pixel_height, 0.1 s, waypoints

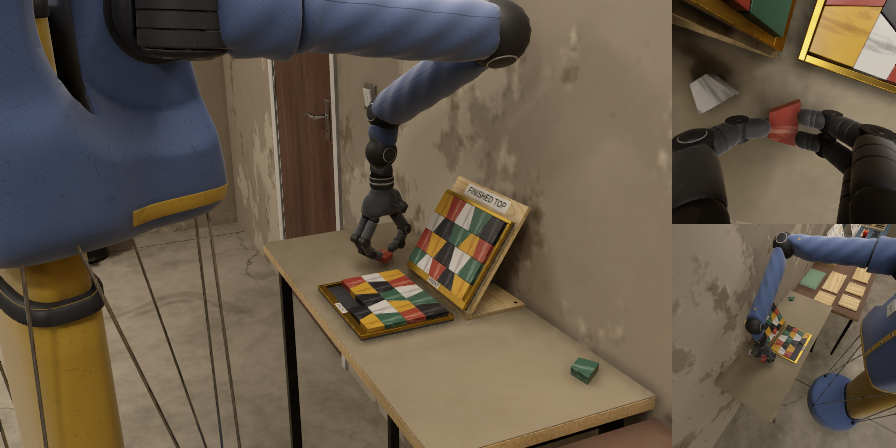R 94 638 1587, 0 100 0, -83 0 -56, 30, tips 0 -28 158, 15 25 160, -15 25 160. Base. Camera 669, -1 33 94, 100 4 0

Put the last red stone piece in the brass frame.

R379248061500451500485t500506498i500496499m500495499 B500500500
